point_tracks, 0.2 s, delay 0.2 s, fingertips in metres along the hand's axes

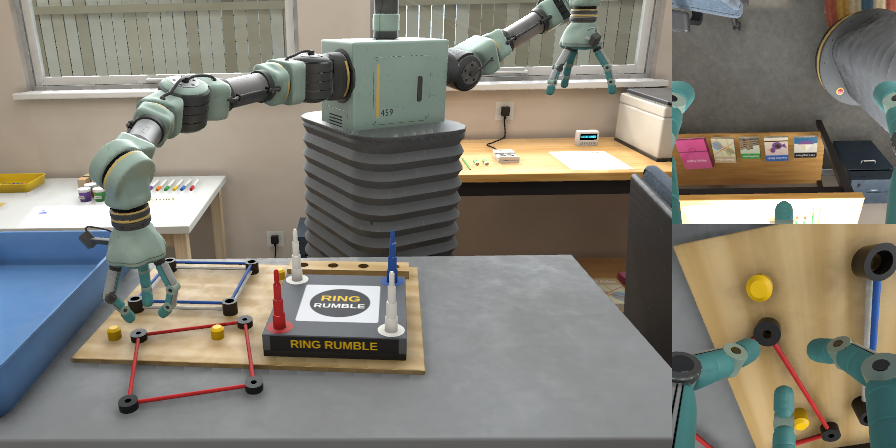R -314 138 1000, 3 93 38, 71 -29 64, 43, tips 0 -30 147, 25 15 147, -26 15 147. L 580 -332 1461, 2 94 34, -88 17 -43, 142, tips 0 82 147, 71 -41 147, -71 -41 147. Base. Camera 528, -2 -94 -34
0: (134.2, 240.0, 0.955)
1: (128.0, 313.5, 0.980)
2: (162.7, 299.2, 1.020)
3 thumb: (0.000, -0.030, 0.147)
4 index: (0.025, 0.015, 0.147)
5 middle: (-0.026, 0.015, 0.147)
10: (580.5, 34.0, 1.420)
11: (550.0, 88.4, 1.426)
12: (597.8, 83.4, 1.496)
13 thumb: (0.000, 0.082, 0.147)
14 index: (0.071, -0.041, 0.147)
15 middle: (-0.071, -0.041, 0.147)
base: (0.000, 0.000, 0.000)

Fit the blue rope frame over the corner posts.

0: (147.6, 233.7, 0.964)
1: (144.8, 308.4, 0.983)
2: (170.7, 291.4, 1.035)
4 index: (0.026, 0.015, 0.147)
10: (580.6, 34.0, 1.420)
11: (550.0, 88.4, 1.426)
12: (597.8, 83.5, 1.496)
